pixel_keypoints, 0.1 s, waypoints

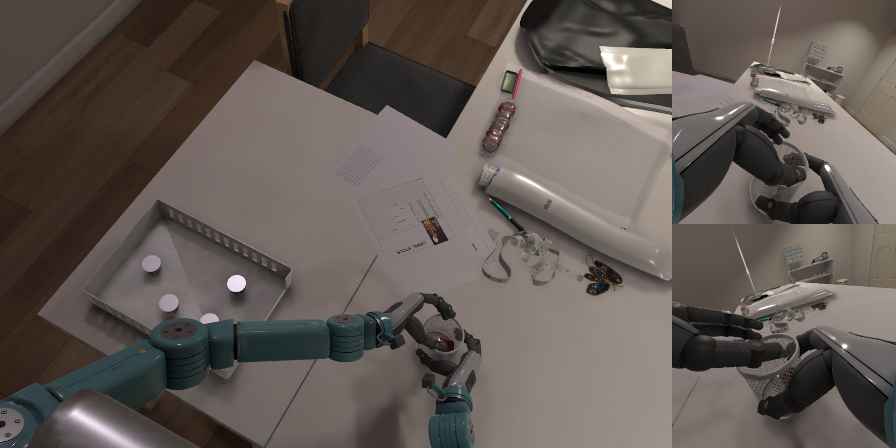R 209 240 1329, -41 -35 84, 89 -37 27, 74, tips 16 2 124, 21 90 125, 5 92 125. L 206 201 1272, 80 48 37, -26 82 -51, 51, tips 15 -13 125, 21 -80 126, 4 -79 125. Camera 1303, 5 -51 -86

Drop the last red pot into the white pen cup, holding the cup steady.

R638727500586690501619665498t500512501i500493501m499497500 L559614500603678501609632499t499500500i500500500m500500500
